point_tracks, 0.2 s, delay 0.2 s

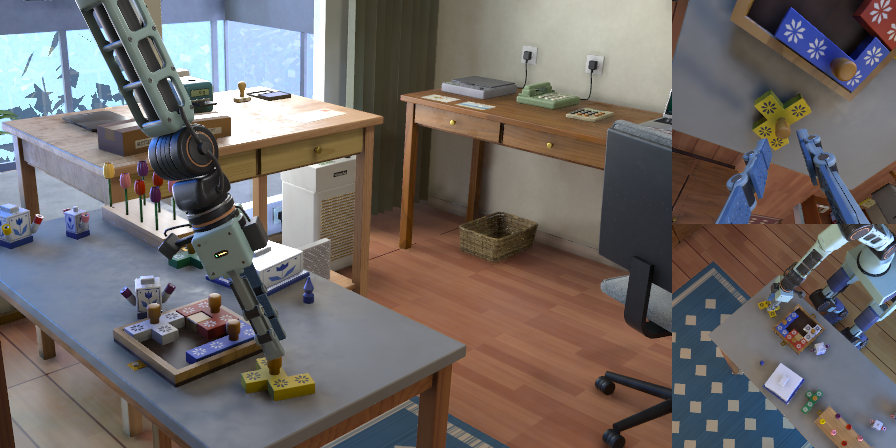R -89 154 1092, 37 87 32, -2 -34 94, 37. Camera 602, 2 -94 -35
0: (234.7, 260.1, 1.054)
1: (269.2, 344.6, 1.066)
2: (271.7, 324.9, 1.119)

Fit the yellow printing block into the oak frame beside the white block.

0: (234.6, 280.2, 1.064)
1: (268.9, 363.4, 1.077)
2: (271.4, 342.8, 1.130)
